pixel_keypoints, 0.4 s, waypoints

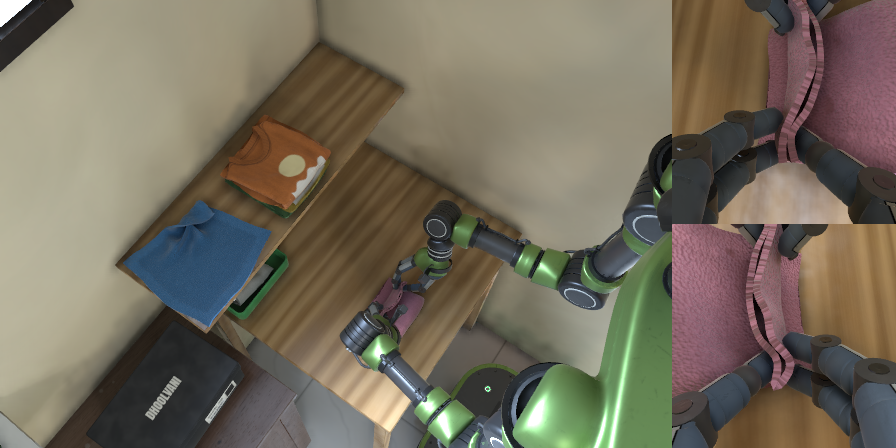R 166 153 1745, -60 52 61, -74 -65 -17, 0, tips 0 -10 147, 12 7 147, -12 7 147. L 110 224 1713, 1 -27 96, 74 65 17, 0, tips 0 9 147, 12 -9 148, -12 -7 147. Base. Camera 2493, -4 -44 -90

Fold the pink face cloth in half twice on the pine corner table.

R594555505565593505559585505t500518492i500487495m500487494 L544663505544636505538628505t500483492i500514494m500511495 B500500500
